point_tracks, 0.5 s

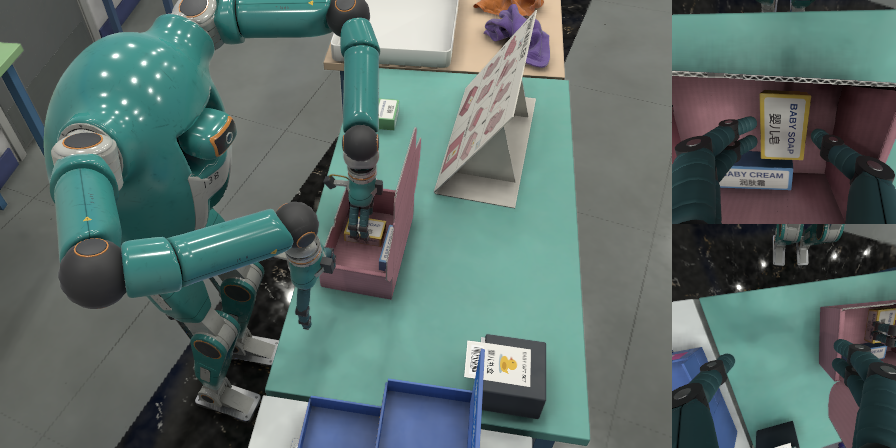R -37 125 1207, 11 53 84, 27 -83 48, 109, tips 0 -64 146, 12 62 147, -12 62 147. L 65 -5 1460, 7 66 75, 26 -73 63, 59, tips 0 39 145, 12 -37 147, -12 -37 147. Base. Camera 1139, -6 -66 -75
0: (305.6, 259.4, 1.106)
1: (305.1, 322.0, 1.176)
2: (324.9, 260.5, 1.238)
3: (0.000, -0.064, 0.146)
4: (0.012, 0.062, 0.147)
5: (-0.012, 0.062, 0.147)
10: (361.8, 183.1, 1.371)
11: (368.0, 208.3, 1.485)
12: (359.7, 234.1, 1.436)
13: (0.000, 0.039, 0.145)
14: (0.012, -0.037, 0.147)
15: (-0.012, -0.037, 0.147)
base: (0.000, 0.000, 0.000)

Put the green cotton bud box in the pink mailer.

0: (305.6, 259.4, 1.106)
1: (305.1, 322.1, 1.176)
2: (324.9, 260.5, 1.238)
3: (0.000, -0.065, 0.145)
10: (362.6, 144.2, 1.347)
11: (372.4, 171.0, 1.465)
12: (356.0, 199.7, 1.409)
13: (0.000, 0.047, 0.145)
14: (0.012, -0.045, 0.147)
15: (-0.012, -0.045, 0.147)
